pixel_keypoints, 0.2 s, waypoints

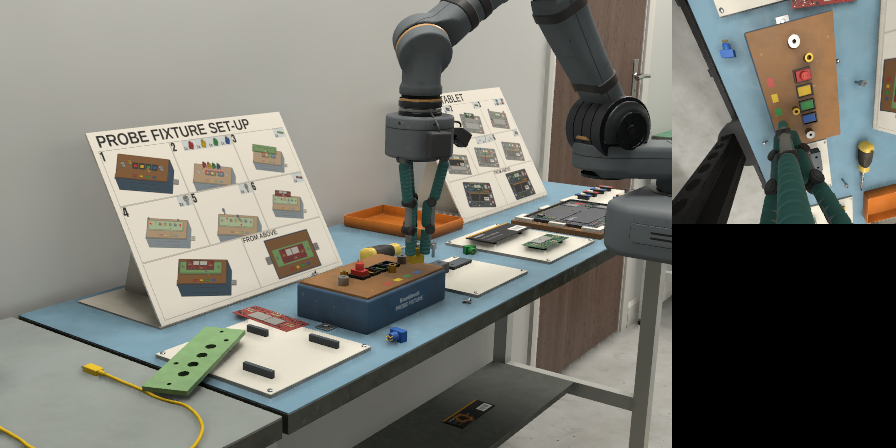R 121 33 1329, -1 97 23, -99 -5 15, 12. Base. Camera 429, 1 -97 -23

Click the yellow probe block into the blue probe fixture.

R556414496562534491548529501 B500501500
